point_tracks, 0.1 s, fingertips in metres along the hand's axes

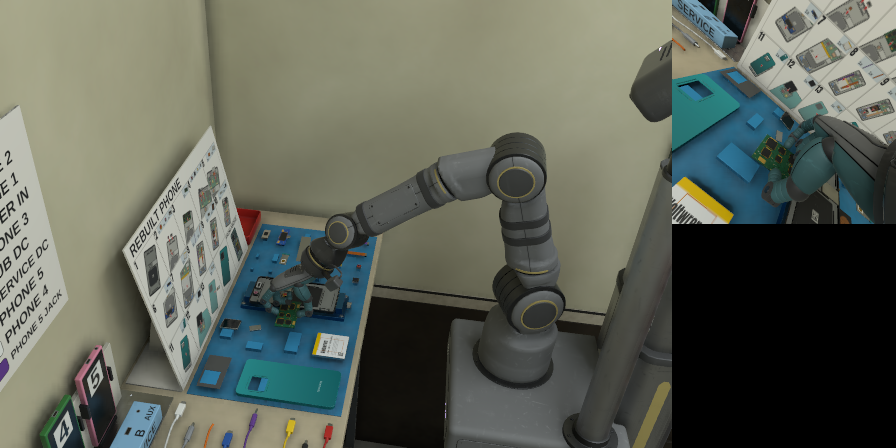R -92 173 1311, -3 89 46, -99 -10 13, 20, tips 14 16 91, 14 61 92, 6 36 55. Base. Camera 928, 3 -82 -57
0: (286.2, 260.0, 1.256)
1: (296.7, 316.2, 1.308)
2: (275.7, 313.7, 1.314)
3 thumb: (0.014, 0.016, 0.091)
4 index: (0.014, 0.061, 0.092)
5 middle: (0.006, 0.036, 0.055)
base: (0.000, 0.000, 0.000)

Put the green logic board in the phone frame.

0: (275.3, 240.6, 1.290)
1: (282.1, 295.8, 1.344)
2: (269.2, 294.2, 1.347)
3 thumb: (0.014, 0.020, 0.090)
4 index: (0.015, 0.055, 0.090)
5 middle: (0.006, 0.037, 0.053)
